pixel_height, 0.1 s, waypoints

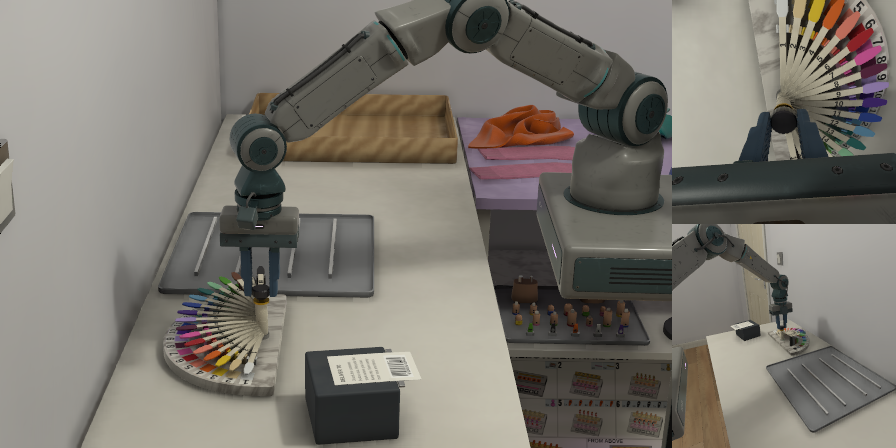R -108 706 1502, 0 100 0, -100 0 4, 26. Base. Camera 806, 0 37 93, 100 0 0

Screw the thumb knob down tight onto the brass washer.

R260286100500556500474 B500500501
